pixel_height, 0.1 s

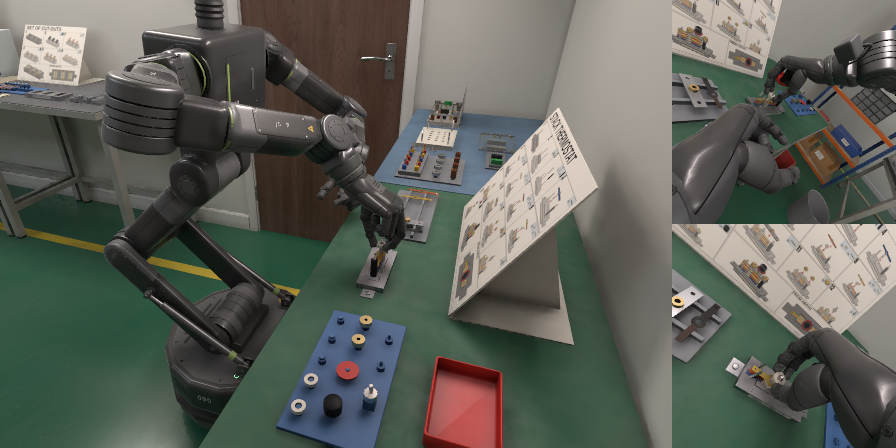R 92 436 694, 2 100 -8, 95 -4 -31, 11, tips 14 33 125, 24 59 126, 6 58 126, -10 41 59, -22 41 54. L -7 421 850, -67 21 -72, -73 0 68, 19, tips 15 -23 125, 15 -71 125, 6 -44 74, -10 -40 66, -21 -39 60. Base. Camera 491, 1 50 87, 100 -1 0

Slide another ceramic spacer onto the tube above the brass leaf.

R380241053508500497489t500506498i499497499m500497499r500500500l500500500 L330197069500500500501t500500500i499500500m500500501r500499500l500500500 B500500500
